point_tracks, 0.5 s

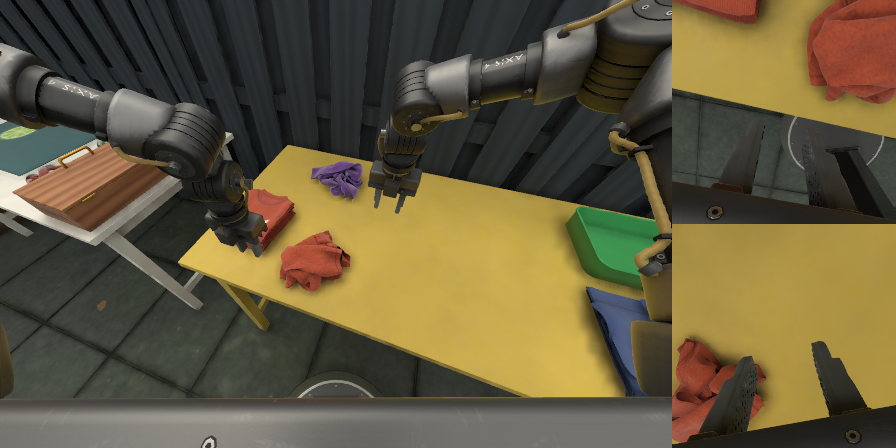R 138 -49 599, 2 59 80, 94 26 -21, 45. L -207 60 541, -1 64 77, 94 26 -21, 32. Base. Camera 1417, 0 -65 -76
0: (395.3, 169.3, 0.502)
1: (374.5, 201.7, 0.606)
2: (398.7, 207.6, 0.592)
10: (232.1, 214.7, 0.450)
11: (258.7, 251.1, 0.536)
12: (240.1, 245.0, 0.547)
base: (0.000, 0.000, 0.000)

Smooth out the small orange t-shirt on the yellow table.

0: (354.4, 176.2, 0.549)
1: (342.1, 203.5, 0.656)
2: (363.8, 209.0, 0.642)
10: (250.4, 228.4, 0.482)
11: (272.9, 260.8, 0.568)
12: (255.2, 254.7, 0.580)
